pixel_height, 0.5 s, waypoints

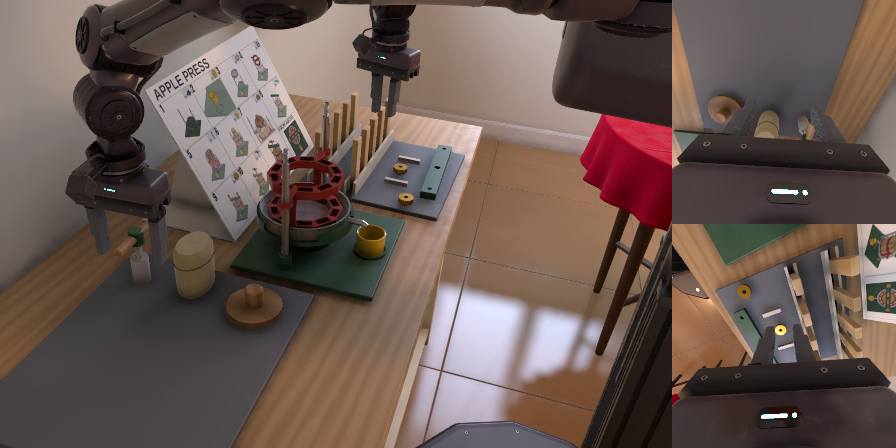R 117 483 1161, 0 100 0, -82 0 57, 24. L -252 511 698, 0 100 0, -96 0 26, 74. Base. Camera 663, 3 55 84, 100 -5 0

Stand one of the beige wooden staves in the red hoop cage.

R384107180 L132247154500500500500 B500500513
